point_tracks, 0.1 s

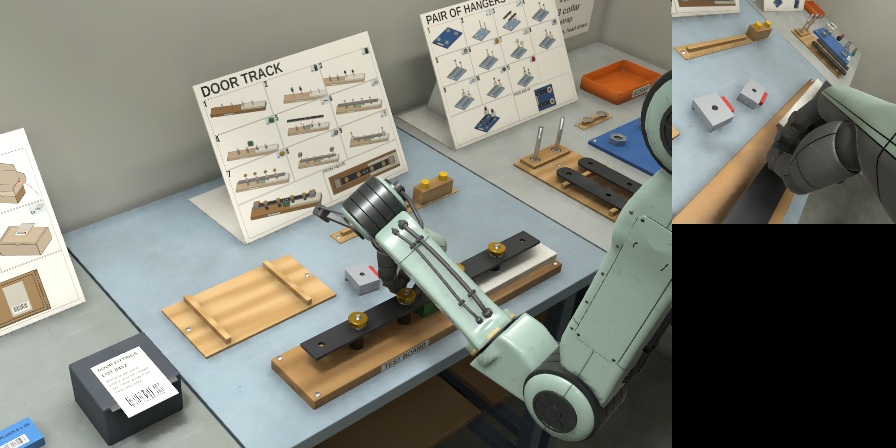R 104 106 1391, -4 81 58, 63 -43 65, 0, tips 33 58 142, 31 71 149, 6 80 151, -13 52 68. Base. Camera 1812, 4 -82 -57
0: (407.3, 228.9, 1.322)
1: (396.9, 293.0, 1.385)
2: (404.2, 287.0, 1.398)
3: (0.033, 0.058, 0.142)
4: (0.031, 0.071, 0.149)
5: (0.006, 0.080, 0.151)
6: (-0.013, 0.052, 0.068)
base: (0.000, 0.000, 0.000)

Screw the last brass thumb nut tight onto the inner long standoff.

0: (409.1, 233.4, 1.317)
1: (394.6, 301.4, 1.372)
2: (410.1, 289.0, 1.399)
3: (0.021, 0.030, 0.149)
4: (0.032, 0.084, 0.150)
5: (0.007, 0.083, 0.150)
6: (-0.013, 0.050, 0.076)
